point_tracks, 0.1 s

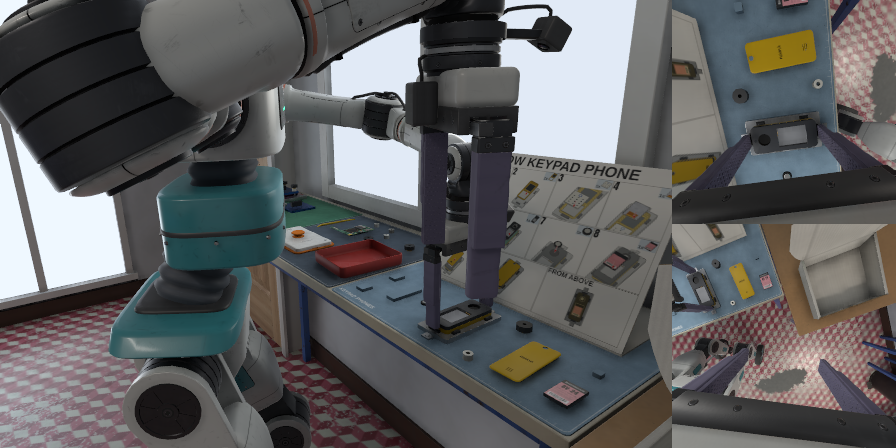R 113 28 440, 3 96 28, 8 28 -96, 128. L 218 150 810, 4 96 28, -84 18 -51, 123. Base. Camera 1187, -3 -96 -28
0: (458.3, 124.3, 0.407)
1: (431.4, 230.1, 0.511)
2: (483.5, 283.8, 0.369)
10: (462.3, 243.7, 0.776)
11: (429.5, 320.3, 0.773)
12: (486.8, 297.8, 0.846)
base: (0.000, 0.000, 0.000)

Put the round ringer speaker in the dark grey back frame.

0: (458.1, 124.7, 0.407)
1: (431.2, 230.3, 0.511)
2: (483.3, 284.1, 0.370)
10: (461.8, 239.9, 0.775)
11: (428.1, 317.2, 0.770)
12: (487.0, 293.8, 0.847)
